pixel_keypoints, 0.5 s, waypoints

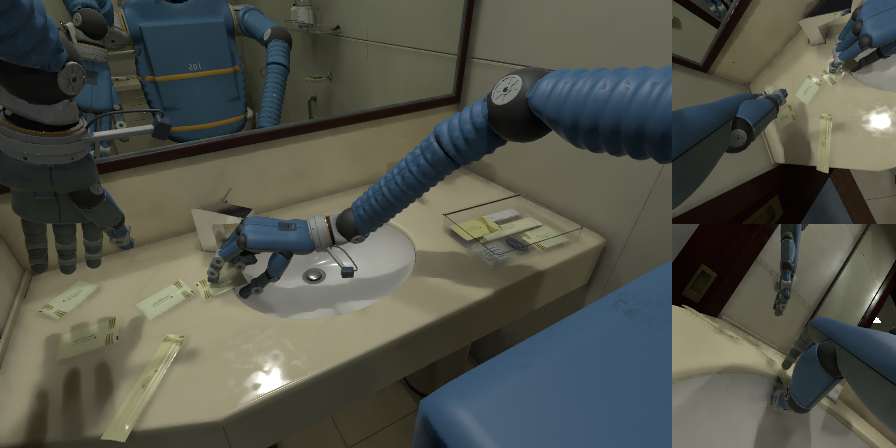R -242 133 836, -66 68 32, -74 -51 -44, 35, tips 25 30 199, 27 112 200, 11 70 119, -19 65 107. L -368 106 524, 2 100 3, 57 1 -82, 45, tips 92 -165 118, 47 -228 154, 8 -244 163, -30 -231 155. Camera 557, -4 -84 -54

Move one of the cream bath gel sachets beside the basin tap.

R429527497405584492390573501t501512500i501488500m500500500r500501500 L241485499244614503245603496t500500501i500500500m500501501r500501500
